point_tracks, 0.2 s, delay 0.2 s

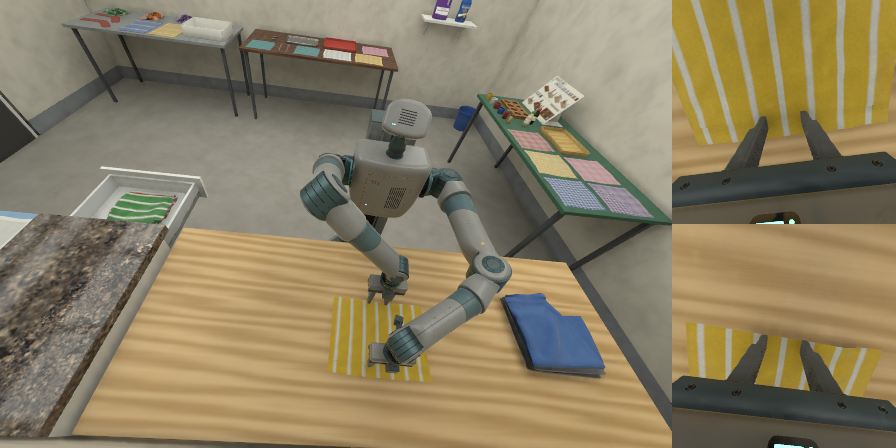R 164 301 973, -10 63 77, 99 12 3, 55. L 147 471 834, -11 62 77, 99 12 4, 55. Base. Camera 1752, 11 -63 -77
0: (384.6, 286.5, 0.880)
1: (367.3, 298.5, 0.971)
2: (386.2, 300.5, 0.974)
10: (388.5, 355.1, 0.741)
11: (389.6, 363.8, 0.836)
12: (367.6, 361.5, 0.832)
base: (0.000, 0.000, 0.000)

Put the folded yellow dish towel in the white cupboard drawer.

0: (384.0, 287.6, 0.888)
1: (366.9, 299.5, 0.979)
2: (385.7, 301.5, 0.982)
10: (387.6, 355.8, 0.750)
11: (388.9, 364.3, 0.844)
12: (367.0, 362.1, 0.841)
